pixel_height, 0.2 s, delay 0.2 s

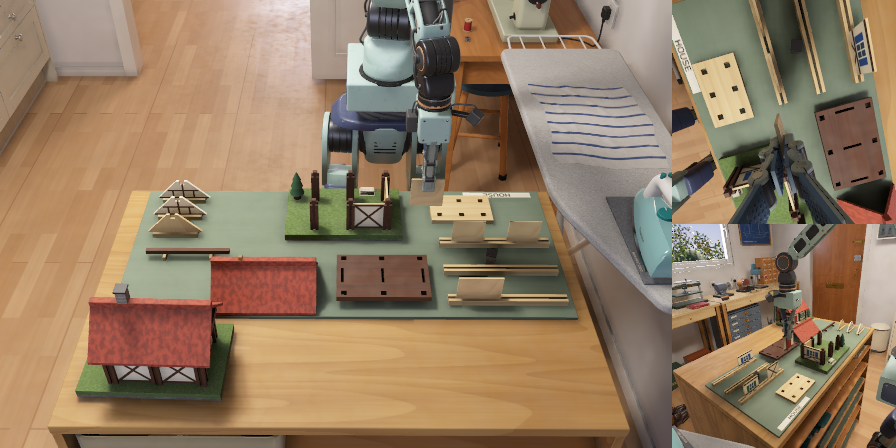R 189 894 1159, 2 100 -3, -2 -3 -100, 3. Base. Camera 1069, 0 66 75, 100 0 0

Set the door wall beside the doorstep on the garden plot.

R387150193502499500497 B500500500
